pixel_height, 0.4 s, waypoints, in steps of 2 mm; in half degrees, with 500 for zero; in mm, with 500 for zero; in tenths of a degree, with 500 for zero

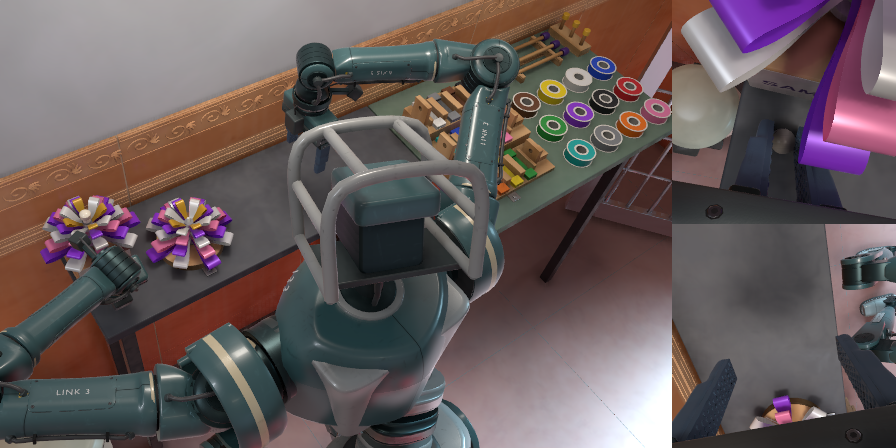R 49 991 928, 0 100 0, 59 0 -81, 81. L -293 1136 679, -24 90 35, 81 -1 58, 18. Base. Camera 1943, 9 79 60, 99 -11 0

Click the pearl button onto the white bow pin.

R305150476 L113274446500471501482 B500500500
